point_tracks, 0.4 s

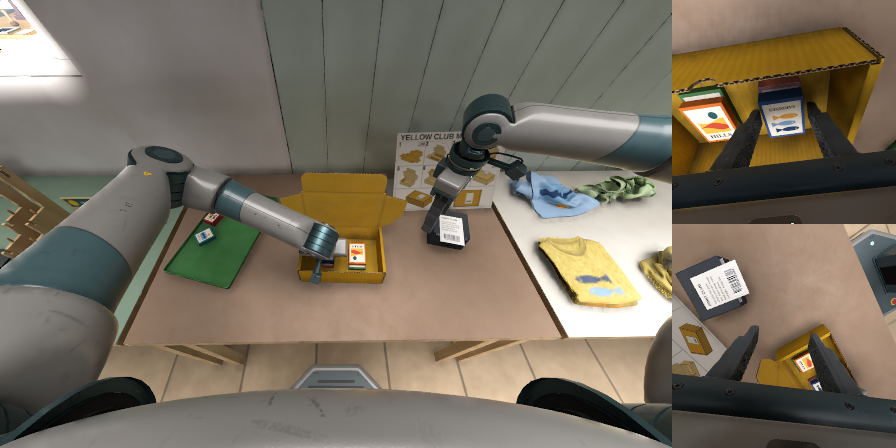R 255 -16 608, 0 60 80, -67 59 -45, 72. L -33 96 791, 1 22 97, -100 -3 2, 66. Base. Head 0 53. Camera 1546, 0 -60 -80
0: (452.8, 182.0, 0.512)
1: (442.6, 206.6, 0.629)
2: (425.4, 227.5, 0.587)
10: (323.0, 247.2, 0.674)
11: (312.3, 251.3, 0.791)
12: (338.0, 252.0, 0.790)
base: (0.000, 0.000, 0.000)
head: (0.002, 0.921)

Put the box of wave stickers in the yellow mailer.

0: (452.9, 181.9, 0.512)
1: (442.7, 206.5, 0.628)
2: (425.5, 227.5, 0.587)
10: (311.4, 233.5, 0.616)
11: (301.7, 240.0, 0.733)
12: (329.5, 240.8, 0.732)
head: (0.003, 0.921)
